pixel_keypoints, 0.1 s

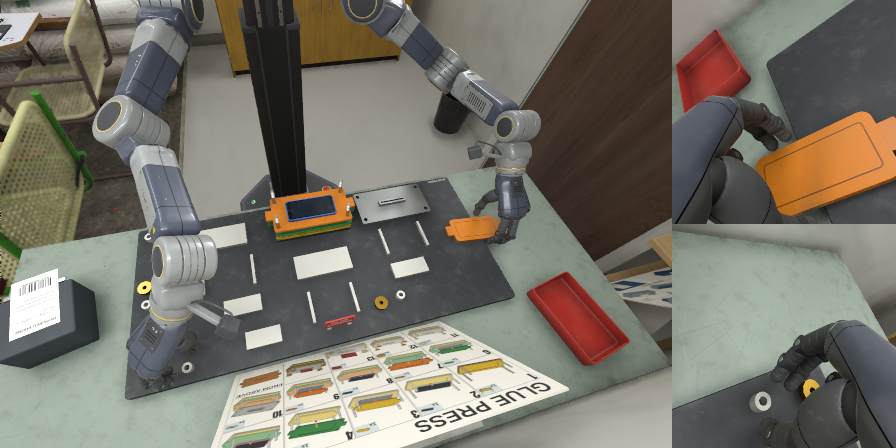R -272 243 542, -5 54 84, -58 67 -46, 31, tips 15 24 124, 23 70 125, 6 70 126, -10 41 66, -21 39 60. L 372 2 765, -14 57 81, -26 -81 52, 69, tips 15 -5 124, 24 -89 126, 7 -89 125, -10 -40 66, -21 -40 59. Base. Camera 654, 5 -53 -84

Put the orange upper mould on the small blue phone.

R315684500t500500500i500500500m500500500r500500500l501500500 L676454498638478502657525496t500500500i500500500m500500500r500500500l500500500 B500500500
